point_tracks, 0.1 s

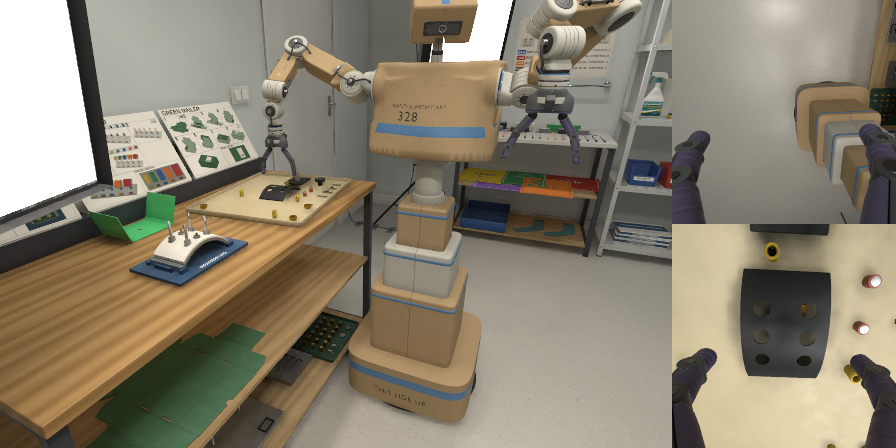R -228 -208 1533, 2 93 38, 94 11 -32, 118, tips 0 -68 146, 0 67 147. L 471 -158 891, 2 92 38, -90 -15 41, 126, tips 0 75 146, 0 -74 147. Base. Camera 485, -2 -93 -38
0: (275.2, 140.2, 1.488)
1: (262.3, 169.5, 1.556)
2: (293.3, 171.8, 1.511)
3: (0.000, -0.068, 0.146)
4: (0.000, 0.067, 0.147)
10: (549.1, 100.2, 0.845)
11: (504.9, 152.1, 0.920)
12: (575.5, 157.0, 0.861)
13: (0.000, 0.075, 0.146)
14: (0.000, -0.074, 0.147)
base: (0.000, 0.000, 0.000)

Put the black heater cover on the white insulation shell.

0: (276.0, 149.2, 1.501)
1: (263.0, 177.8, 1.568)
2: (293.8, 180.5, 1.523)
10: (549.2, 100.2, 0.845)
11: (504.9, 152.1, 0.920)
12: (575.6, 157.0, 0.861)
